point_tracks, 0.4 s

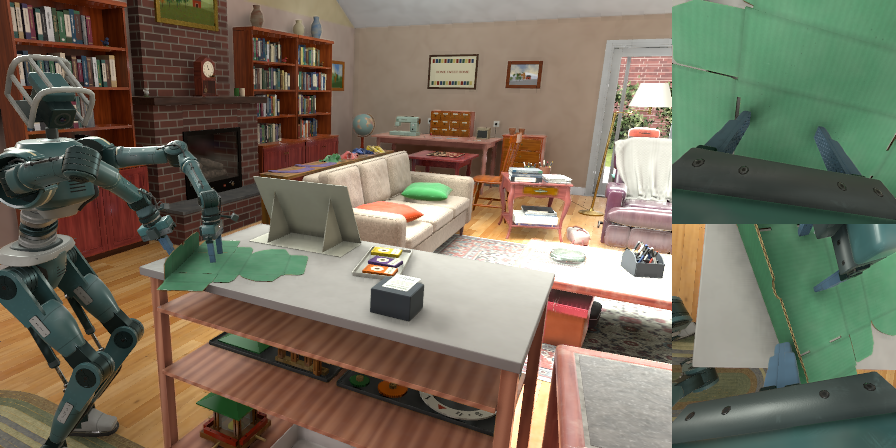R -563 94 1726, 37 83 42, 93 -30 -22, 0. L -440 113 1854, 7 96 25, -3 26 -97, 90. Base. Camera 608, 2 -97 -26
0: (152.2, 221.5, 1.675)
1: (168.0, 251.4, 1.728)
2: (173.0, 249.7, 1.724)
10: (210.9, 222.3, 1.823)
11: (211.4, 258.6, 1.801)
12: (219.2, 249.2, 1.907)
base: (0.000, 0.000, 0.000)

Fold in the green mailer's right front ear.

0: (142.0, 226.9, 1.658)
1: (153.5, 260.1, 1.696)
2: (158.8, 258.8, 1.691)
10: (210.9, 228.2, 1.830)
11: (211.0, 264.6, 1.808)
12: (219.2, 254.6, 1.914)
